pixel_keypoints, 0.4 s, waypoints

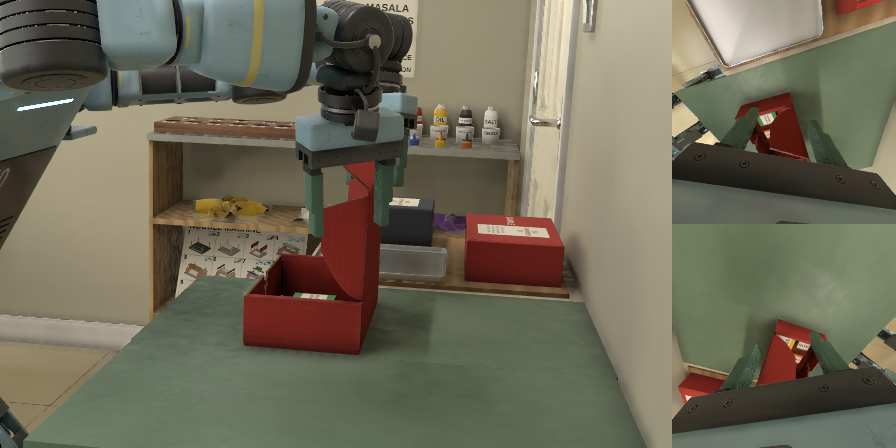R 15 -5 1063, 0 93 37, -91 15 -38, 70. L 57 -68 1375, -5 100 3, 80 5 -60, 69. Base. Camera 1192, 4 -98 -20

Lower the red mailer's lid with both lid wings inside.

R513339500 L543307500565430499516428501 B500500500
